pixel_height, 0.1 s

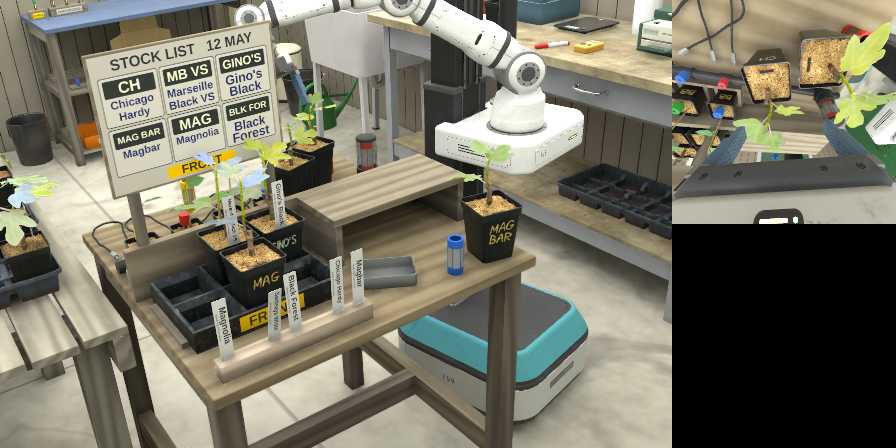R -156 568 1765, 36 89 -29, 64 -1 77, 110. Base. Camera 822, -3 45 89, 100 7 0

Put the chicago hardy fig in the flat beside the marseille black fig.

R277124208500500501500
